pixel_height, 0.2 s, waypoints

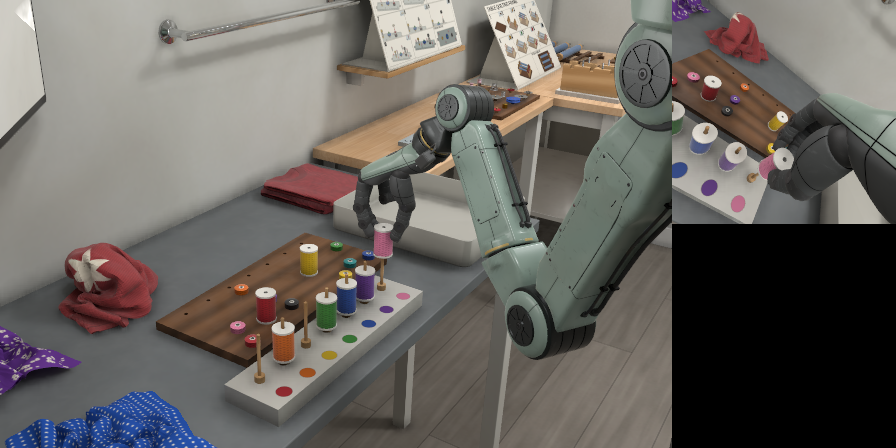R 88 553 1199, 0 100 1, -82 0 57, 25, tips 20 33 149, 31 77 150, 8 78 150, -14 52 67. Base. Camera 701, 0 41 91, 100 -1 0

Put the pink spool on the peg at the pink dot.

R383242120500500500486t501512497i499493498m500495498r500500500 B500500500
